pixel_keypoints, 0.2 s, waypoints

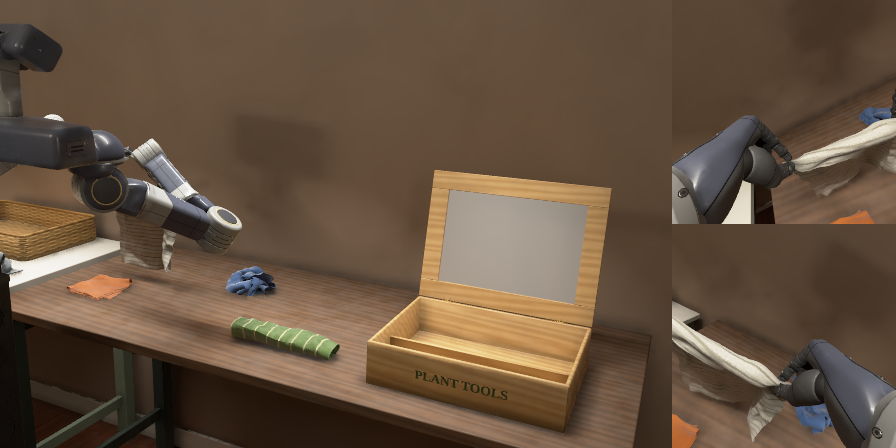R -481 -50 2005, -18 85 50, 46 -38 80, 0, tips 15 38 125, 16 53 126, 6 45 63, -10 43 56, -22 42 51. L -666 -117 2087, 28 92 27, -45 38 -81, 0, tips 15 -36 124, 17 -51 125, 6 -45 63, -10 -43 56, -22 -42 51. Base. Camera 1538, 2 -97 -25

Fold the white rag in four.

R331423491325481489329478490t503521492i504480492m500500501r500500500l501499501 L257388491270447489275444490t501483494i504519491m500500500r500500500l500500500 B500500500
